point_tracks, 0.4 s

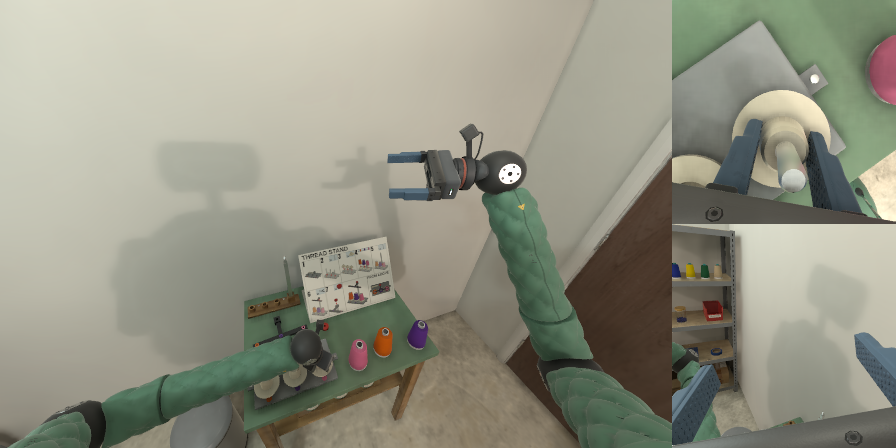R 127 -108 492, -99 -2 16, 12 -77 62, 110. L -53 480 787, 15 65 75, 88 26 -40, 36. Camera 886, 0 -84 -54
0: (451.4, 172.8, 0.472)
1: (394.3, 194.2, 0.451)
2: (391.6, 156.3, 0.532)
10: (312.3, 352.3, 0.697)
11: (326.9, 363.7, 0.776)
12: (313.3, 355.7, 0.798)

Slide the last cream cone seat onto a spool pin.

0: (451.3, 172.7, 0.472)
1: (394.2, 194.2, 0.451)
2: (391.6, 156.3, 0.532)
10: (312.6, 352.7, 0.698)
11: (329.4, 365.3, 0.773)
12: (311.4, 354.8, 0.803)
